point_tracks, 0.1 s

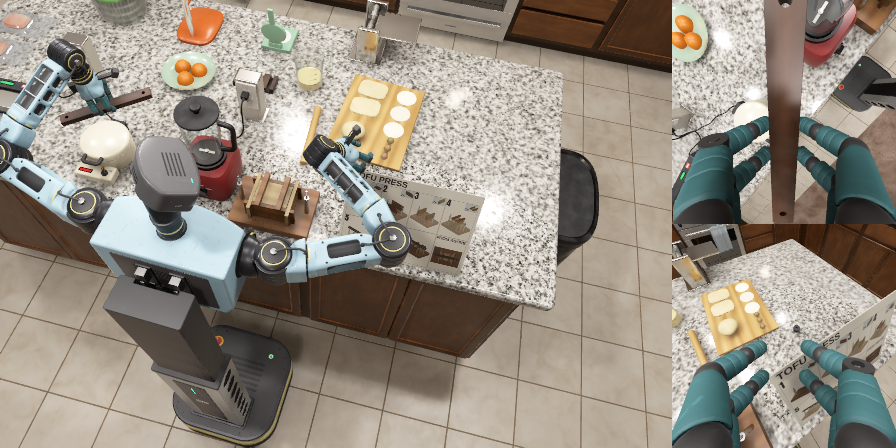R 71 -203 1526, 51 -8 86, 68 65 -34, 34, tips 18 -25 131, 19 25 131, -19 25 131, -19 -25 131. L -682 -352 1540, 4 36 93, 34 87 -35, 23, tips 19 20 130, 19 -20 130, -19 -20 130, -19 20 130. Base. Camera 1576, 4 -50 -87
0: (338.5, 152.2, 1.423)
1: (352.7, 148.2, 1.535)
2: (365.5, 159.3, 1.516)
3: (0.018, -0.025, 0.131)
4: (0.019, 0.025, 0.131)
5: (-0.019, 0.025, 0.131)
6: (-0.019, -0.025, 0.131)
10: (84.7, 79.0, 1.428)
11: (105.8, 109.9, 1.532)
12: (103.2, 98.3, 1.547)
13: (0.019, 0.020, 0.130)
14: (0.019, -0.020, 0.130)
15: (-0.019, -0.020, 0.130)
16: (-0.019, 0.020, 0.130)
base: (0.000, 0.000, 0.000)

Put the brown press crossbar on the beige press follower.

0: (338.5, 152.3, 1.423)
1: (352.7, 148.1, 1.535)
2: (365.5, 159.4, 1.516)
4: (0.019, 0.025, 0.132)
6: (-0.019, -0.025, 0.132)
10: (92.1, 88.0, 1.384)
11: (115.0, 115.7, 1.492)
12: (113.5, 107.4, 1.502)
13: (0.019, -0.004, 0.120)
14: (0.019, 0.019, 0.108)
15: (-0.019, 0.018, 0.107)
16: (-0.019, -0.019, 0.107)
